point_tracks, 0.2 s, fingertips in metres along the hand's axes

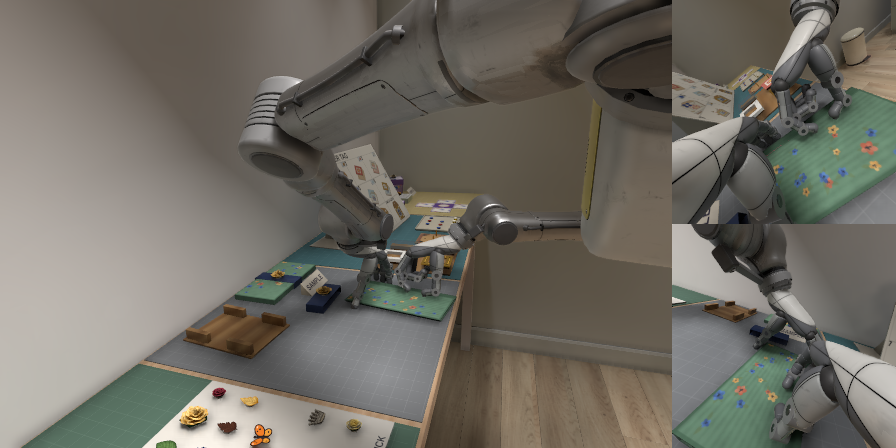R 178 154 962, -23 97 1, -88 -22 41, 12, tips 16 31 122, 18 71 124, 7 47 80, -11 44 71. L 86 160 988, 4 96 26, -50 24 -83, 104, tips 7 23 128, 24 -125 126, 6 -127 126, -11 -127 123. Camera 426, -4 -96 -27
0: (427.2, 239.7, 0.960)
1: (421.4, 293.9, 0.955)
2: (407.8, 289.8, 0.968)
3 thumb: (0.016, 0.031, 0.122)
4 index: (0.018, 0.071, 0.124)
5 middle: (0.007, 0.047, 0.080)
6 ring: (-0.011, 0.044, 0.071)
10: (371.8, 242.7, 0.956)
11: (360.3, 303.2, 0.936)
12: (383.4, 282.8, 1.039)
13 thumb: (0.007, 0.023, 0.128)
14 index: (0.024, -0.125, 0.126)
15 middle: (0.006, -0.127, 0.126)
16 ring: (-0.011, -0.127, 0.123)

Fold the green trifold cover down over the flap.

0: (427.5, 240.8, 0.961)
1: (422.4, 295.1, 0.955)
2: (407.4, 290.6, 0.970)
3 thumb: (0.015, 0.027, 0.123)
10: (371.8, 242.9, 0.957)
11: (362.4, 301.4, 0.945)
12: (381.6, 284.5, 1.031)
13 thumb: (0.007, -0.015, 0.135)
14 index: (0.024, -0.102, 0.135)
15 middle: (0.006, -0.109, 0.133)
16 ring: (-0.011, -0.121, 0.127)
